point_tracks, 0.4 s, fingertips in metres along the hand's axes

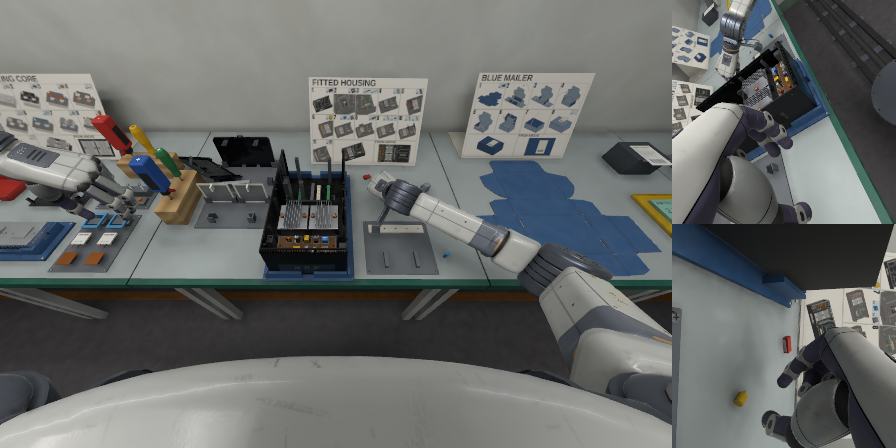R 166 -98 767, 45 7 89, -71 -58 41, 14, tips 15 26 124, 15 67 125, 6 44 73, -10 41 66, -22 40 59. L -429 -21 428, 0 58 82, -100 7 -5, 54, tips 15 -12 124, 24 -81 126, 6 -82 126, -10 -40 66, -21 -39 59. Base. Head 0 54. Camera 614, 0 -58 -81
0: (373.8, 186.1, 0.660)
1: (388.7, 196.6, 0.760)
2: (380.5, 191.1, 0.774)
3 thumb: (0.015, 0.026, 0.124)
4 index: (0.015, 0.067, 0.125)
5 middle: (0.006, 0.044, 0.073)
6 ring: (-0.010, 0.041, 0.066)
7 little: (-0.022, 0.040, 0.059)
10: (37.7, 160.1, 0.331)
11: (84.8, 212.9, 0.427)
12: (126.4, 210.2, 0.430)
13 thumb: (0.015, -0.012, 0.124)
14 index: (0.024, -0.081, 0.126)
15 middle: (0.006, -0.082, 0.126)
16 ring: (-0.010, -0.040, 0.066)
17 little: (-0.021, -0.039, 0.059)
base: (0.000, 0.000, 0.000)
head: (0.001, 0.949)

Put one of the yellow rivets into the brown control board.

0: (375.7, 184.1, 0.656)
1: (390.6, 194.8, 0.755)
2: (382.8, 189.6, 0.769)
3 thumb: (0.015, 0.028, 0.124)
4 index: (0.015, 0.066, 0.125)
5 middle: (0.006, 0.043, 0.074)
6 ring: (-0.010, 0.040, 0.066)
7 little: (-0.022, 0.039, 0.059)
10: (37.7, 160.0, 0.331)
11: (84.9, 212.9, 0.427)
12: (126.2, 210.2, 0.430)
14 index: (0.023, -0.082, 0.126)
15 middle: (0.006, -0.081, 0.126)
17 little: (-0.021, -0.040, 0.059)
head: (0.001, 0.948)
